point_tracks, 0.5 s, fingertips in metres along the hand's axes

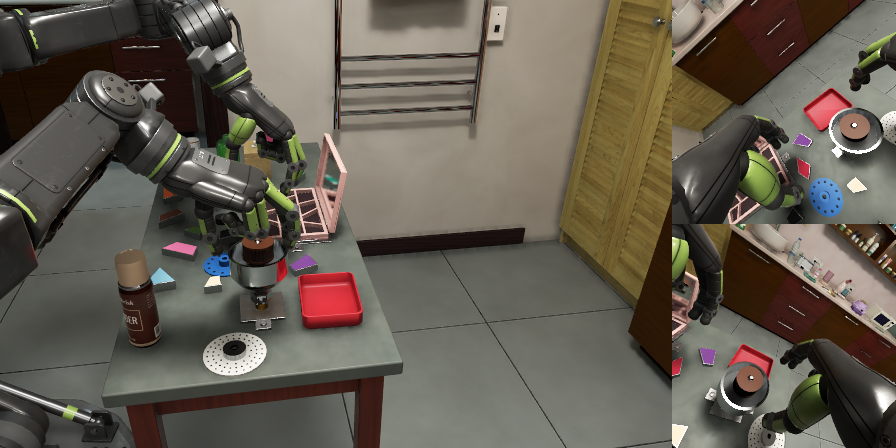R -105 20 685, 15 81 57, 99 -15 -4, 74, tips 15 4 125, 24 92 126, 6 94 125, -10 40 66, -22 39 60. L -112 -63 819, -19 91 37, -98 -15 -12, 62, tips 15 -9 124, 24 -86 125, 6 -85 125, -10 -40 66, -22 -39 60. Base. Camera 482, 1 -88 -48
0: (223.5, 153.0, 0.617)
1: (212.1, 245.1, 0.687)
2: (287.0, 233.4, 0.683)
3 thumb: (0.015, 0.004, 0.125)
4 index: (0.024, 0.092, 0.126)
5 middle: (0.006, 0.094, 0.125)
6 ring: (-0.010, 0.040, 0.066)
7 little: (-0.022, 0.039, 0.060)
10: (270.1, 98.9, 0.774)
11: (230.6, 175.5, 0.814)
12: (286.0, 184.4, 0.824)
13 thumb: (0.015, -0.009, 0.124)
14 index: (0.024, -0.086, 0.125)
15 middle: (0.006, -0.085, 0.125)
16 ring: (-0.010, -0.040, 0.066)
17 little: (-0.022, -0.039, 0.060)
base: (0.000, 0.000, 0.000)

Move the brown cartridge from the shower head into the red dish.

0: (247.7, 136.9, 0.667)
1: (225.7, 226.9, 0.719)
2: (283.3, 222.8, 0.729)
3 thumb: (0.014, 0.012, 0.125)
4 index: (0.024, 0.082, 0.125)
5 middle: (0.006, 0.082, 0.126)
7 little: (-0.022, 0.038, 0.060)
10: (257.3, 71.4, 0.860)
11: (232.9, 145.1, 0.908)
12: (279.8, 146.3, 0.919)
13 thumb: (0.015, -0.011, 0.124)
14 index: (0.024, -0.082, 0.125)
15 middle: (0.006, -0.083, 0.125)
16 ring: (-0.011, -0.040, 0.066)
17 little: (-0.021, -0.039, 0.059)
